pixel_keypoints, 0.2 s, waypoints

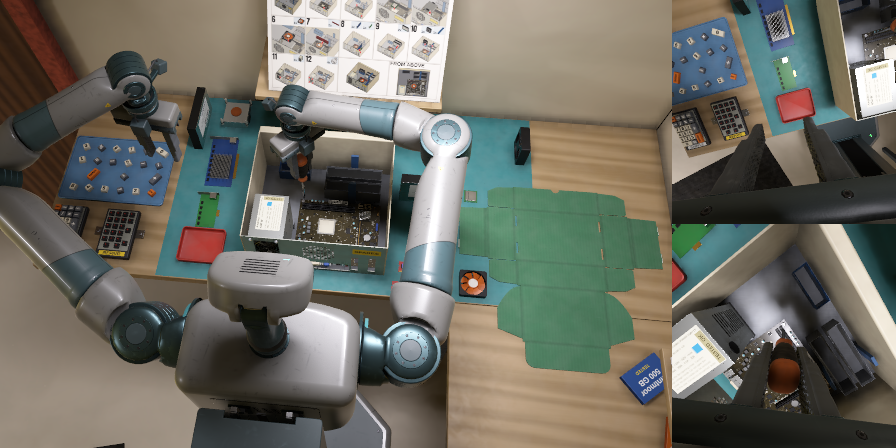R -88 -139 1600, 1 45 89, 76 -58 29, 29. L -383 -160 1414, 1 45 89, 98 19 -11, 50. Base. Camera 2401, -1 -45 -89

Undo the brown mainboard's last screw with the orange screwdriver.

R472380473467424478483419471 L314344500 B500500500
